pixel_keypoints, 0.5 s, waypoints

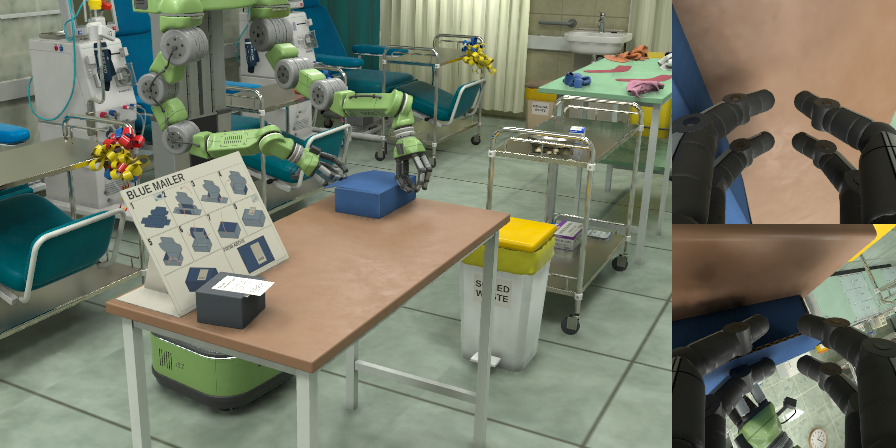R 15 -148 2712, 85 42 30, 4 -63 77, 20, tips 19 -18 146, 18 18 146, -18 18 147, -18 -15 145. L 240 -110 2571, 21 98 -3, 74 -18 -65, 14, tips 18 15 146, 18 -15 147, -18 -15 146, -18 15 147. Base. Camera 794, 0 -95 -32

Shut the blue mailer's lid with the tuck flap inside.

R474419503507449500508436503t500500500i500500500m500500500r500493503 L570385500584442499573447501t500500500i500500500m500500500r500500500 B500500500
